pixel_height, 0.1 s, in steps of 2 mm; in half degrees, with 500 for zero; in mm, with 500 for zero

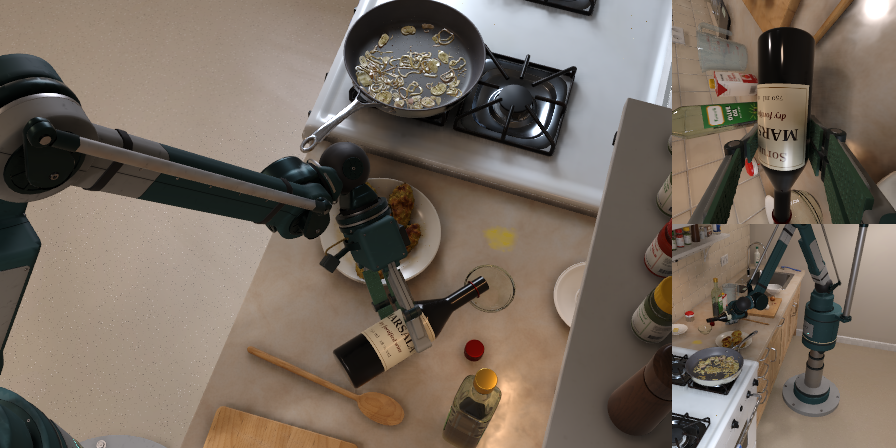R 99 1375 512, 36 62 -70, -30 79 54, 72. Camera 2349, -2 89 46, 100 2 0

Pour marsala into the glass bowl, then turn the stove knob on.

R410329489498500502490
